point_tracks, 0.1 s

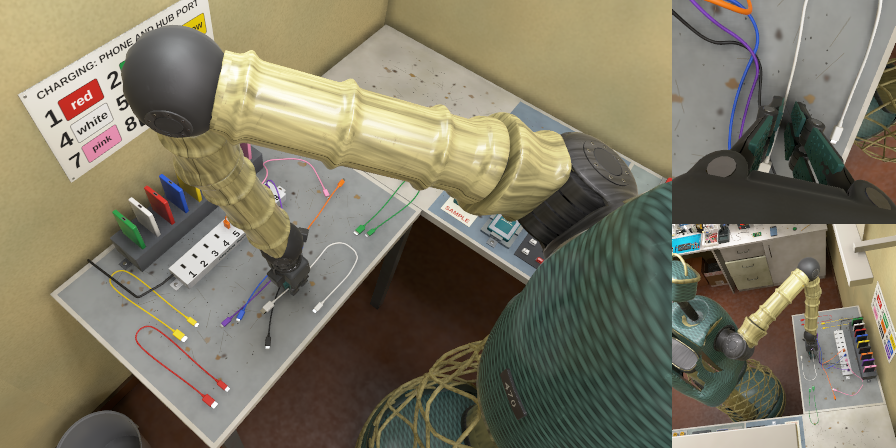R -98 134 1200, 4 42 91, 75 59 -30, 14. Camera 1117, 7 -53 -84
0: (287.0, 262.2, 1.091)
1: (288.1, 275.9, 1.205)
2: (298.4, 284.8, 1.195)

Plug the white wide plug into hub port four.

0: (287.5, 263.0, 1.095)
1: (286.9, 275.2, 1.210)
2: (300.3, 286.8, 1.197)
